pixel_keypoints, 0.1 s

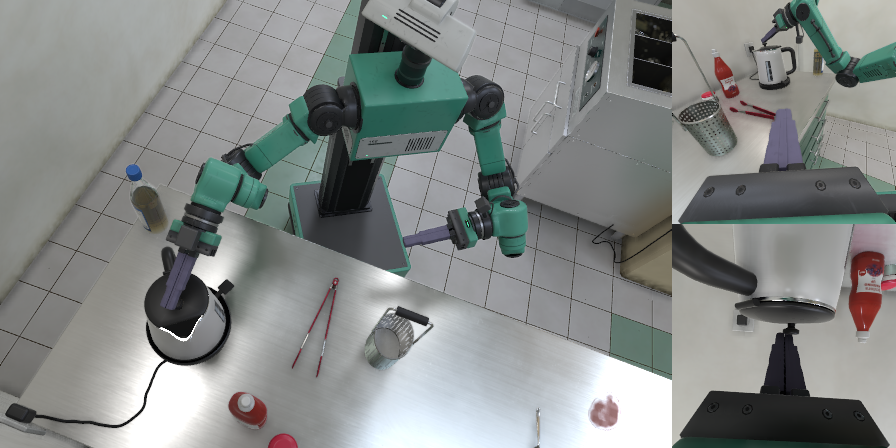R -291 135 837, -35 93 -7, 94 34 -7, 0. L 158 37 1034, -97 23 -3, -22 -87 44, 0. Camera 1042, 13 -46 -88

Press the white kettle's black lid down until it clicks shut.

R358509496318596501349615498 L625506500569519500572531500
